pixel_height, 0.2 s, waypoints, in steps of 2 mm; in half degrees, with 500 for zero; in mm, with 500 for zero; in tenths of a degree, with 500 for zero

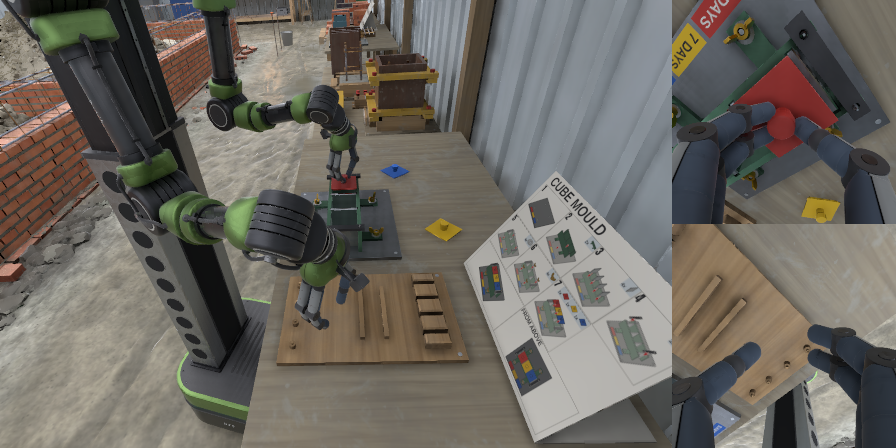R -37 487 404, 0 100 0, -65 0 -76, 39, tips 0 -29 145, 12 28 147, -12 28 146. L -4 528 940, -2 100 -6, 73 6 69, 14, tips 0 16 145, 12 -16 146, -12 -15 147. Base. Camera 1500, -3 60 80, 100 6 0

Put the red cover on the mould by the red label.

R329306507500500500499t500500500i500501500m500500500 L343178480500501499487t500489496i500508497m500511496 B500500500
